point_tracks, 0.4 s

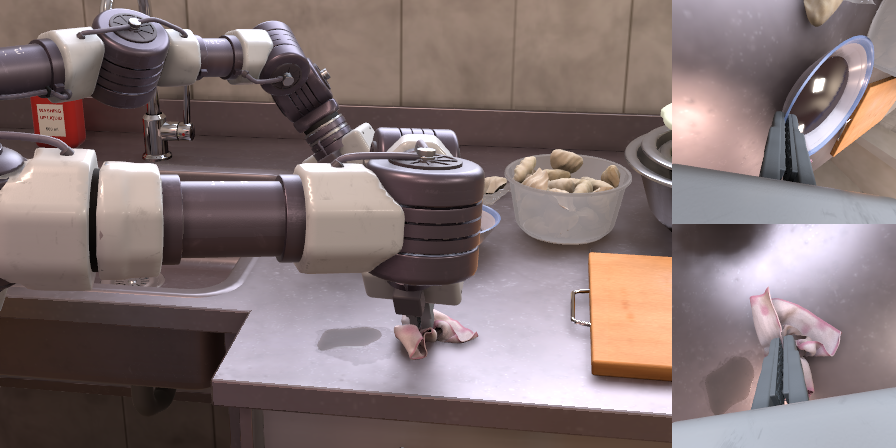R 107 127 1367, 15 61 77, 96 8 -25, 3. L 71 1 1608, 53 84 7, 74 -42 -53, 2. Camera 627, -2 -93 -37
0: (412.5, 269.4, 1.274)
1: (413.0, 325.7, 1.370)
2: (431.6, 327.7, 1.364)
10: (339.6, 152.8, 1.599)
11: (390.1, 220.4, 1.602)
12: (378.2, 226.9, 1.614)

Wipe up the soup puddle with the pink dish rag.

0: (392.2, 274.2, 1.271)
1: (395.9, 327.8, 1.369)
2: (411.9, 329.5, 1.364)
10: (339.5, 152.9, 1.599)
11: (389.5, 220.6, 1.603)
12: (379.0, 226.5, 1.613)
